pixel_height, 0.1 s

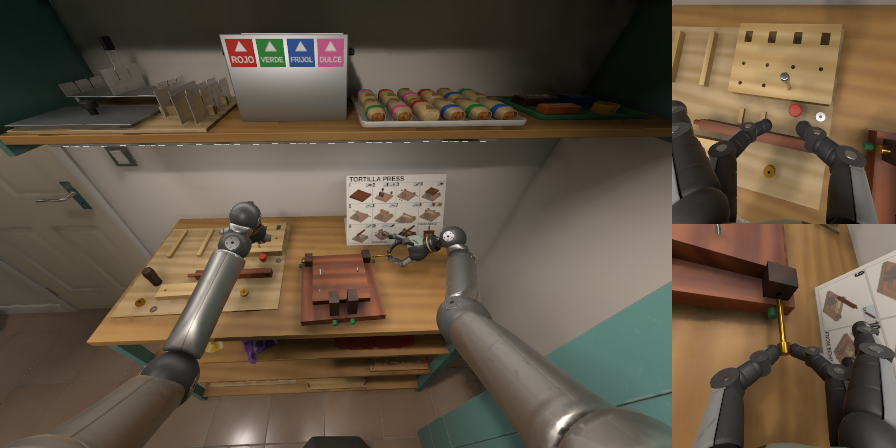R 215 664 575, -68 68 29, -5 -43 90, 8, tips 0 -13 144, 23 82 144, 0 13 146, -23 78 145. L -291 565 554, -25 85 46, 97 21 15, 27, tips 0 23 145, 23 -102 129, 0 -22 147, -23 -101 131. Base. Head 0 41. Camera 726, 0 66 75, 100 0 0

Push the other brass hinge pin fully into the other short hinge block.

R389254060498501502492t500524486i500500500m500459472r500500500 L252240162500500500501t500500500i500500500m500500500r500497497 B500500500
